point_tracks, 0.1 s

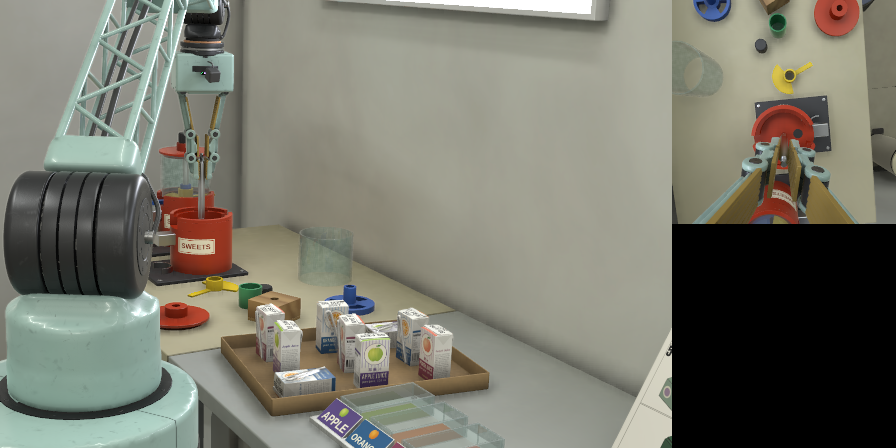R -282 -118 2196, -3 97 23, -96 3 -28, 13. Base. Camera 625, 3 -97 -23
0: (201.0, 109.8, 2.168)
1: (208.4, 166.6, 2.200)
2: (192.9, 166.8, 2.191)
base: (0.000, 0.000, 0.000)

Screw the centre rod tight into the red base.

0: (201.4, 109.7, 2.169)
1: (205.7, 166.9, 2.196)
2: (196.4, 166.4, 2.197)
